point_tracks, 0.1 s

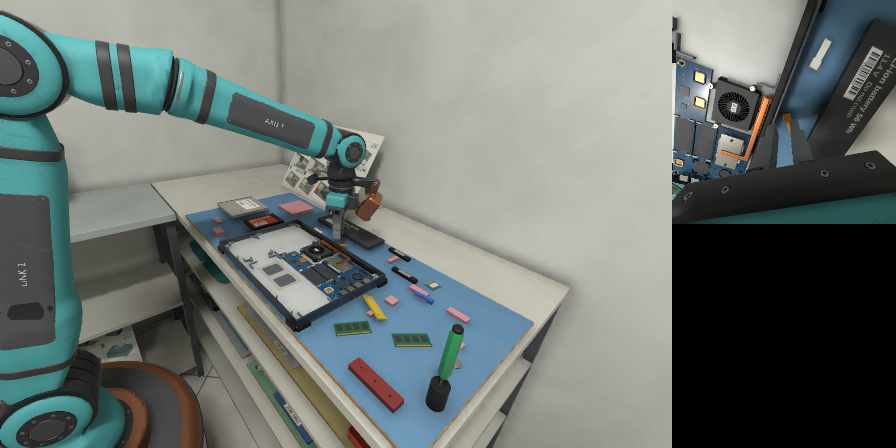R 6 22 816, -6 90 43, 27 -40 88, 18. Camera 431, 5 -90 -43
0: (340.0, 189.0, 0.765)
1: (335.2, 234.3, 0.800)
2: (338.9, 228.4, 0.833)

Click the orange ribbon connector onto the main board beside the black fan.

0: (344.0, 191.8, 0.770)
1: (339.6, 236.8, 0.804)
2: (342.0, 230.7, 0.838)
